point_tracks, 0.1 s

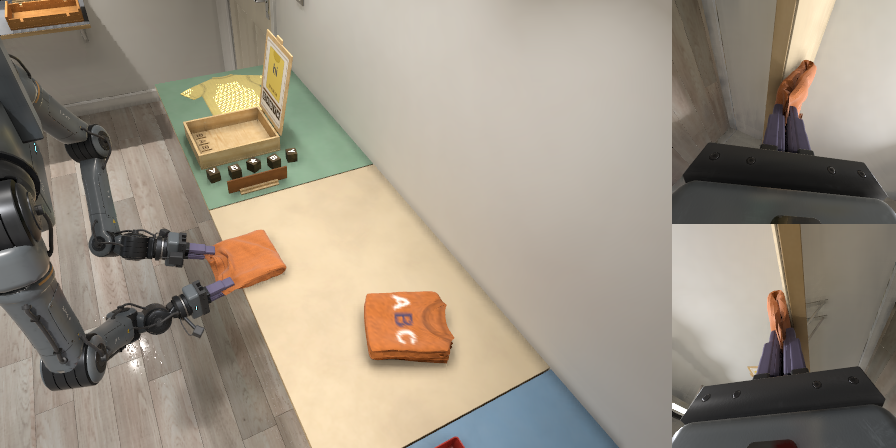R -302 171 1286, 81 -37 46, -8 71 70, 8. L -373 85 1352, 92 10 37, 32 -76 -57, 7. Base. Camera 1861, 5 -70 -71
0: (187.3, 302.7, 1.230)
1: (227.6, 280.6, 1.276)
2: (228.4, 286.8, 1.295)
10: (166.5, 248.2, 1.307)
11: (210.1, 248.2, 1.344)
12: (208.7, 254.8, 1.359)
base: (0.000, 0.000, 0.000)

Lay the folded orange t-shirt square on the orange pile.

0: (187.1, 302.3, 1.229)
1: (227.6, 280.7, 1.276)
2: (228.3, 286.2, 1.294)
10: (166.5, 248.1, 1.307)
11: (210.1, 248.2, 1.344)
12: (208.7, 254.5, 1.359)
